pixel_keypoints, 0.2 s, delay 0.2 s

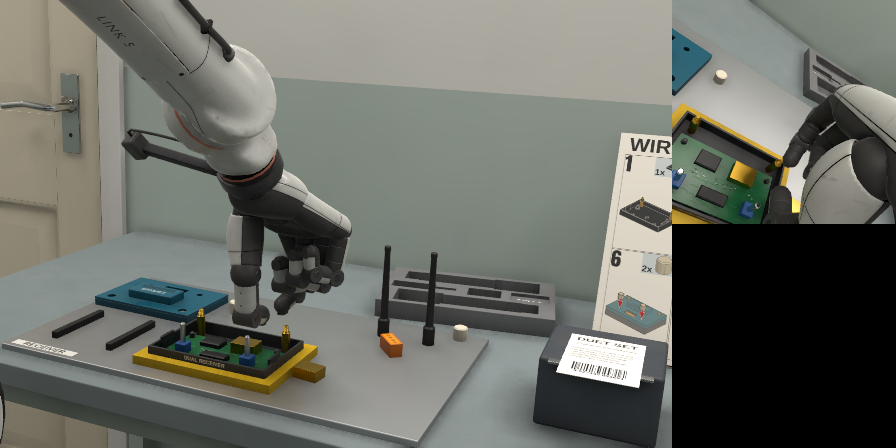R -71 110 941, -4 97 23, 48 -18 86, 12, tips 24 43 154, 25 91 156, 9 61 98, -14 58 85, -31 57 77. Base. Camera 396, 4 -97 -24

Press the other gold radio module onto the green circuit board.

R469537485459697487472686483t501500501i500500500m500500507r500499508l501499507 B500500500
